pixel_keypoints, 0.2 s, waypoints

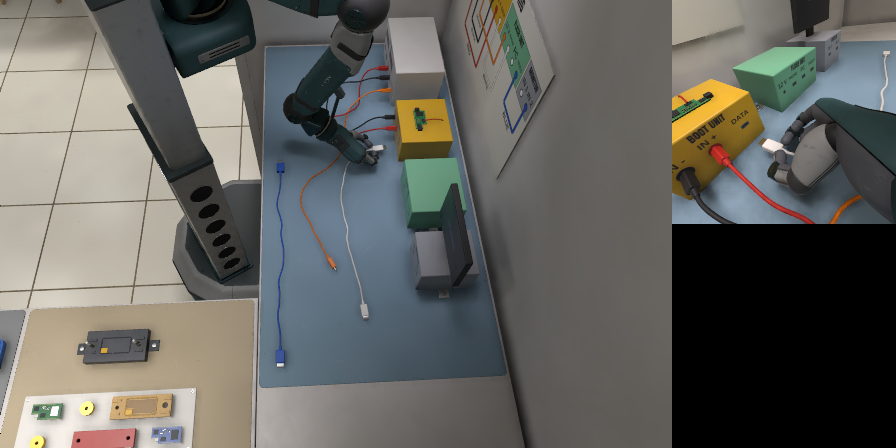R 100 -194 1298, 65 -3 76, 40 86 -31, 4, tips 18 33 107, 18 59 109, 6 44 63. Base. Camera 1076, 1 -47 -88

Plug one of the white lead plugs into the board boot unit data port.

R513378490541380490542387491t500505497i501494497m500500500 B500500500
